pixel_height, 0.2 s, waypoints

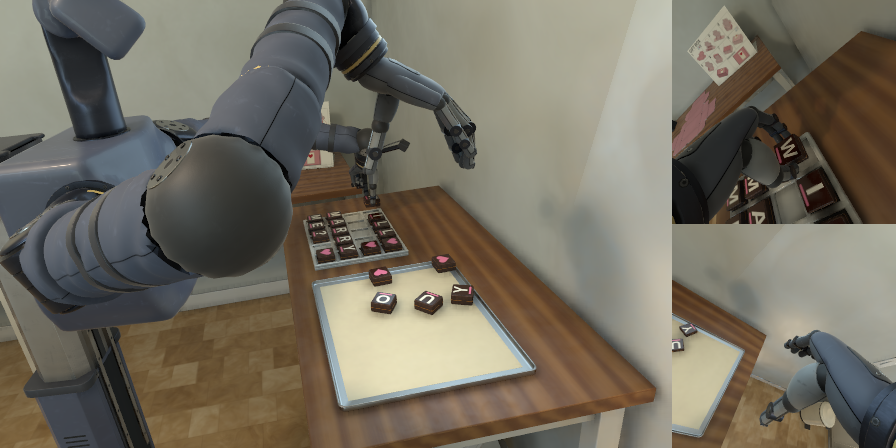R 82 194 606, 0 100 0, 100 0 5, 96, tips 15 -12 123, 21 106 124, 4 106 125, -13 107 122, -28 104 102. L 50 534 1364, 0 100 0, 12 0 -99, 37, tips 15 -20 124, 24 -72 125, 7 -72 125, -10 -41 61, -22 -40 55. Camera 601, -4 41 91, 99 10 0

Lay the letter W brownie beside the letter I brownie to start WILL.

R415160408 L370196067501498500485t501497499i500502500m500501500r500500500l500500500
